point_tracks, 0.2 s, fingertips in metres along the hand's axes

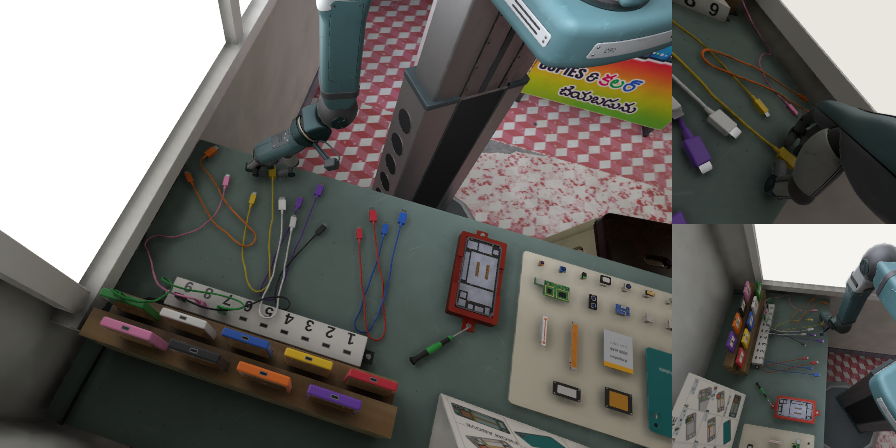R -142 -106 940, -17 46 87, -98 1 -19, 12, tips 17 28 106, 18 67 108, 6 43 74. Base. Camera 1599, 7 -45 -89
0: (273.2, 141.0, 0.835)
1: (278.4, 175.3, 0.943)
2: (263.6, 175.1, 0.937)
3 thumb: (0.017, 0.028, 0.106)
4 index: (0.018, 0.067, 0.108)
5 middle: (0.006, 0.043, 0.074)
base: (0.000, 0.000, 0.000)

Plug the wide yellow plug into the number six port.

0: (273.4, 141.4, 0.837)
1: (277.6, 175.6, 0.944)
2: (264.7, 175.4, 0.939)
3 thumb: (0.018, 0.032, 0.107)
4 index: (0.018, 0.062, 0.108)
